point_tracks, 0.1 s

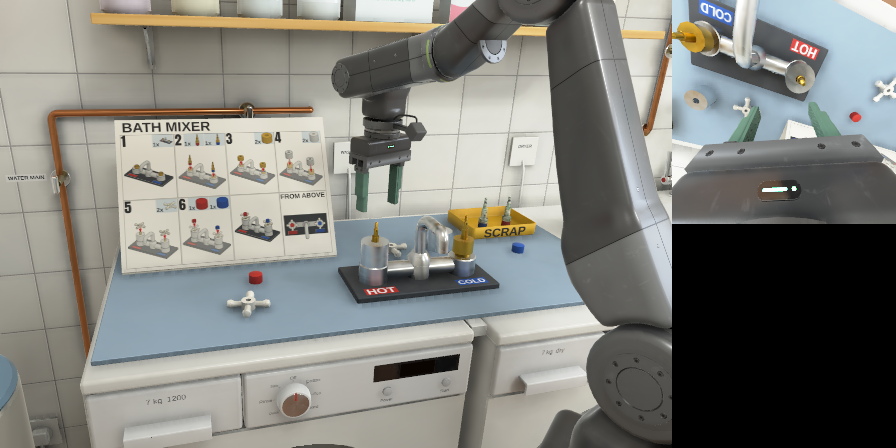R 77 -43 988, -3 93 36, -77 21 -61, 69. Base. Camera 471, 3 -93 -36
0: (380.8, 135.4, 0.945)
1: (393.7, 195.5, 1.015)
2: (358.9, 204.2, 0.961)
base: (0.000, 0.000, 0.000)

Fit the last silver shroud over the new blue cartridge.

0: (386.2, 136.4, 0.993)
1: (393.0, 192.4, 1.070)
2: (370.6, 203.6, 1.000)
